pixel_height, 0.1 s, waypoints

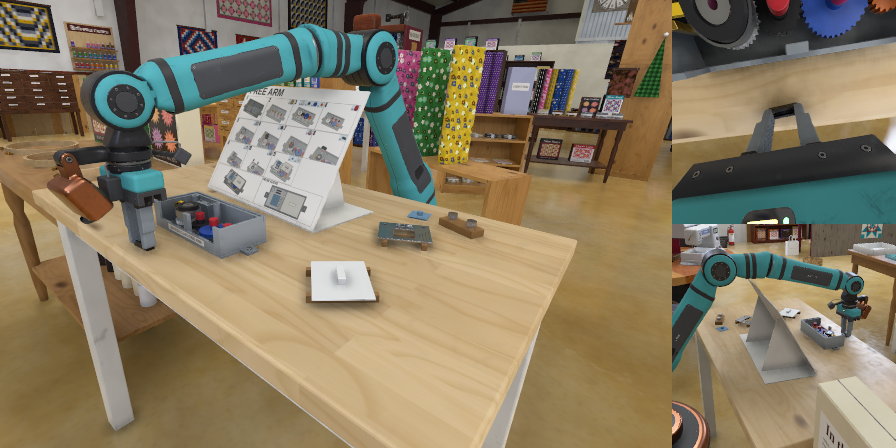R -324 258 569, 1 100 -1, 82 -1 -57, 29. Base. Camera 277, 1 36 93, 100 -4 0

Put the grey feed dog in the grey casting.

R141218052500500500471 B500500500
